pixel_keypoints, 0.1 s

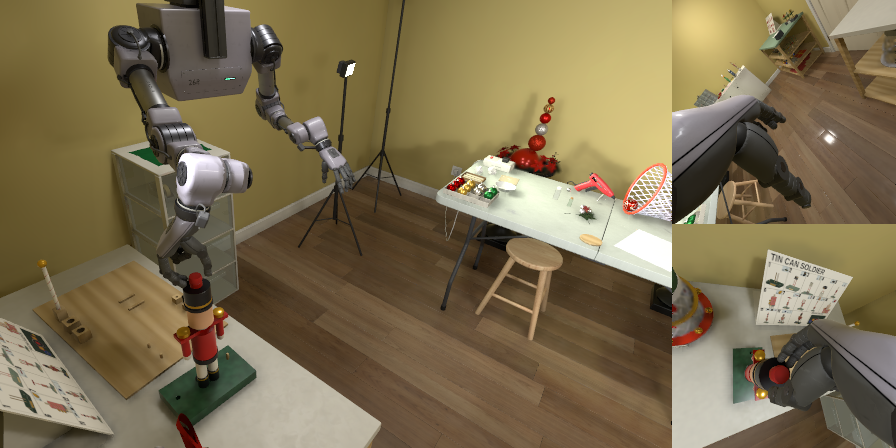R -293 106 831, 26 79 55, -94 33 -1, 38, tips 15 20 124, 23 73 126, 5 73 125, -11 40 66, -27 38 59. L -8 -148 1529, 8 85 52, -64 -36 68, 96, tips 15 12 123, 26 -105 124, 5 -106 125, -16 -106 122, -40 -102 103. Base. Camera 898, 7 -85 -51

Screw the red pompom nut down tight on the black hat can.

R330515480370565509347587489t500500500i500500500m500500500r500500500l500500500 L494396500 B500500500
